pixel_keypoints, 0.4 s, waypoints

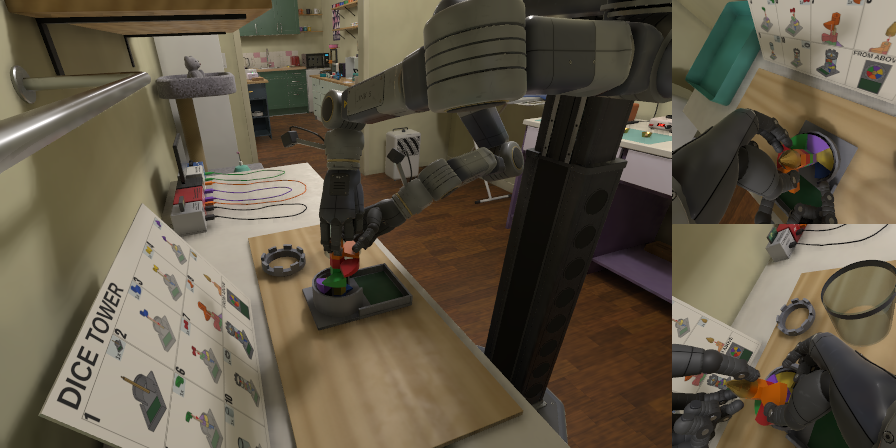R 23 46 723, -57 71 -41, -58 1 81, 35, tips 16 12 124, 15 81 126, 6 43 74, -10 40 66, -21 39 59. L 1 29 674, 8 74 67, 14 -67 73, 31, tips 15 -23 124, 24 -69 125, 6 -70 125, -10 -40 66, -21 -39 60. Base. Camera 502, -4 -89 -46

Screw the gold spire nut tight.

R540476503515538515504535498t486510498m500500500r500500500l500500499 L494447501500510497498534503t500497500i500502500m500503500r500500500l501501499 B500500500
